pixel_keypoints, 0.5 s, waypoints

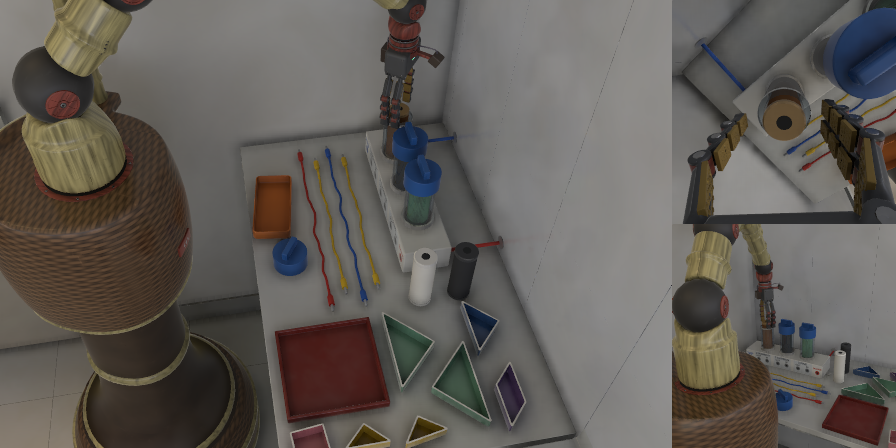R 149 -274 1643, 1 66 75, -44 68 -59, 90. Camera 1273, 0 -66 -75

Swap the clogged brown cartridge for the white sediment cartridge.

R564264500566315492556338509
